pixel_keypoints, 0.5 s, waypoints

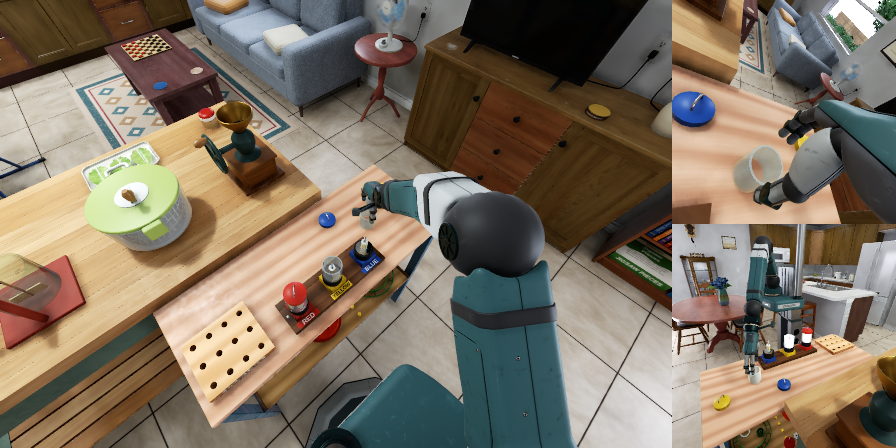R 104 -49 891, 0 53 85, -13 -84 53, 70, tips 15 4 124, 24 89 125, 7 89 125. Base. Head 50 57. Camera 805, 0 -54 -84

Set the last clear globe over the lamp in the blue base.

R535451542533501541528471534t500500500i500500500m500500500 B500500500
